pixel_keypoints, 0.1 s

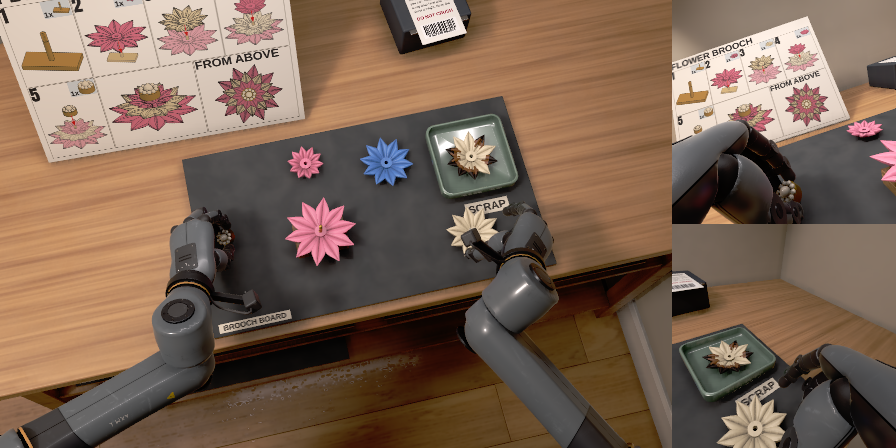R 238 15 1289, -34 2 94, 74 -61 28, 49, tips 17 2 123, 28 91 125, 6 44 75, -13 40 67. L -171 21 1302, 24 -7 97, 33 94 -2, 19, tips 17 -28 124, 25 -64 125, 6 -63 124, -13 -41 61. Camera 1280, 1 -33 -94

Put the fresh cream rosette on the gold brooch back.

R698512503639533503669494502t500500500i500500500m500500500r500500500 L355530500389530500385508500t500497499i500503499m500501500r500500500
